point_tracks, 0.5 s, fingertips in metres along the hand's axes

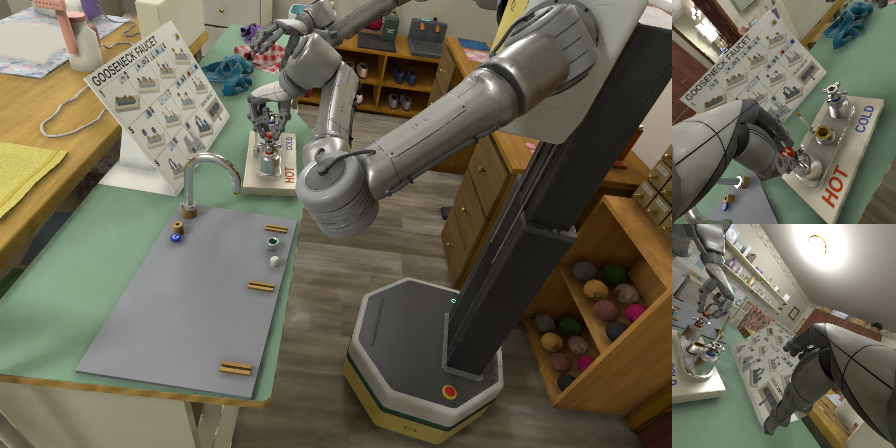R -186 -481 1197, -50 86 13, -44 -12 -89, 104, tips 9 -10 133, 25 112 135, 6 113 135, -11 113 131. L -157 -219 972, -13 75 65, 89 37 -25, 14, tips 16 -35 134, 26 -65 136, 6 -65 135, -11 -47 60. Base. Camera 1479, 12 -75 -66
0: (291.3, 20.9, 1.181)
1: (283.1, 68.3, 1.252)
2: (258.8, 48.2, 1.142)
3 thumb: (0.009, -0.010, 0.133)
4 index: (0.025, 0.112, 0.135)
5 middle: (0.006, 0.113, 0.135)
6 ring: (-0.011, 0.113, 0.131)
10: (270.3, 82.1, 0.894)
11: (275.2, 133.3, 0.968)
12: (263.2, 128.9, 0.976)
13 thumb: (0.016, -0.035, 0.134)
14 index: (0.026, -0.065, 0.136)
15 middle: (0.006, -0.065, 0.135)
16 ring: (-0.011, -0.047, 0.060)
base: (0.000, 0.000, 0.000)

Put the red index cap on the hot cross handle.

0: (291.3, 20.9, 1.181)
1: (283.2, 68.3, 1.252)
2: (258.8, 48.2, 1.142)
5 middle: (0.007, 0.113, 0.135)
10: (270.1, 82.8, 0.893)
11: (272.6, 133.1, 0.969)
12: (265.4, 130.4, 0.974)
13 thumb: (0.014, -0.046, 0.131)
14 index: (0.025, -0.058, 0.134)
15 middle: (0.006, -0.060, 0.133)
16 ring: (-0.011, -0.046, 0.061)
